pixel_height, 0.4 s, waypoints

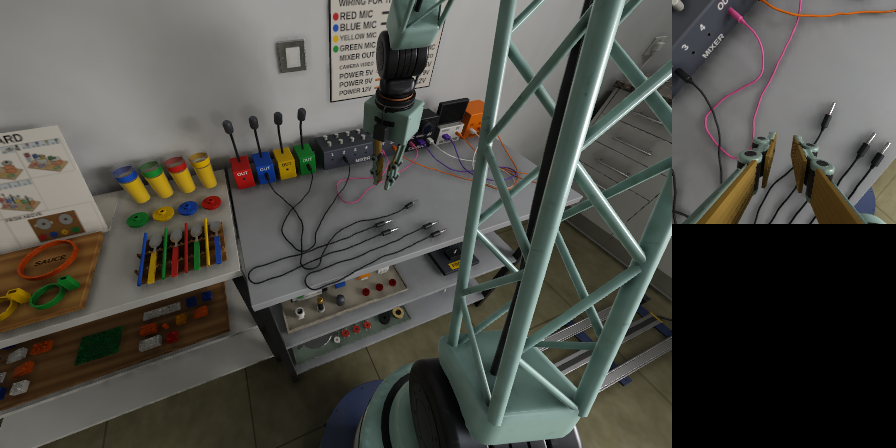R 144 503 646, 4 100 8, 80 2 -59, 25. Base. Head -22 47. Camera 607, 0 74 68, 100 0 0

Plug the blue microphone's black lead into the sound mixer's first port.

R417180104497531500500 B500500500
